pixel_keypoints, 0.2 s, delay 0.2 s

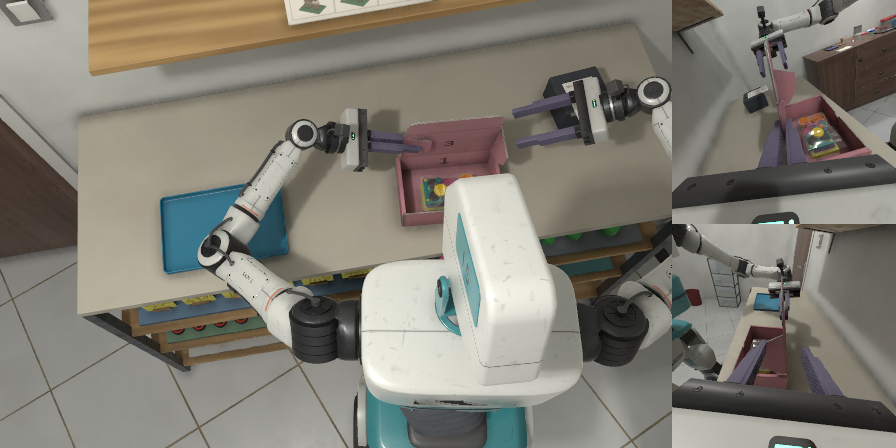R 395 -206 1350, -88 18 43, 1 -92 40, 64. L 175 -175 1409, 96 5 28, 1 98 -21, 7. Base. Camera 2240, -7 -38 -92

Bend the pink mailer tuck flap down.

R714292465659352462654302477 L526388500577397501577383498 B500500500
